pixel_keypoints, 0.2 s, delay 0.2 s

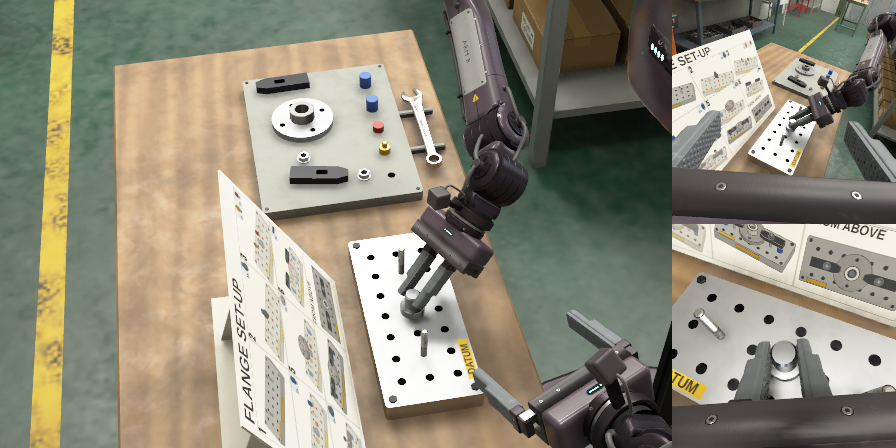R 113 103 1525, -56 81 18, -60 -55 58, 22. L 202 132 1081, -45 -39 80, 85 -47 25, 110. Base. Camera 1208, -4 -70 -71

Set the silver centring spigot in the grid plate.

R624507503582612507572600499 L769781500742642500642736500 B500500500
